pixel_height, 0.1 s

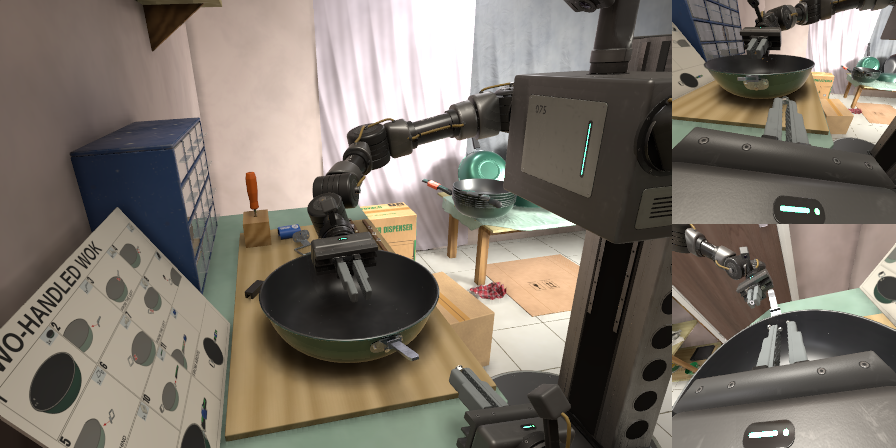R 22 346 581, 24 28 -93, -97 1 -25, 12. L 147 391 425, -31 2 95, 93 21 29, 7. Base. Camera 475, -2 36 93, 100 5 0

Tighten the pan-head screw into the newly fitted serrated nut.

R362310103500500500500 L432388072501499507493 B500500500
